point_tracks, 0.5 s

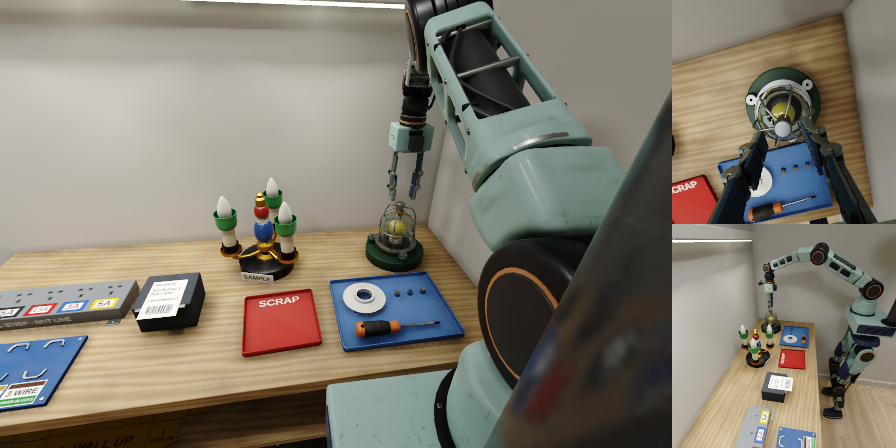R 185 -90 872, -2 86 51, 99 -6 14, 47. Base. Camera 580, 2 -86 -51
0: (407.8, 148.0, 0.810)
1: (390.3, 191.0, 0.867)
2: (413.3, 189.9, 0.876)
base: (0.000, 0.000, 0.000)

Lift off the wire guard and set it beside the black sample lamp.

0: (407.2, 151.3, 0.815)
1: (389.8, 193.9, 0.872)
2: (412.7, 192.7, 0.882)
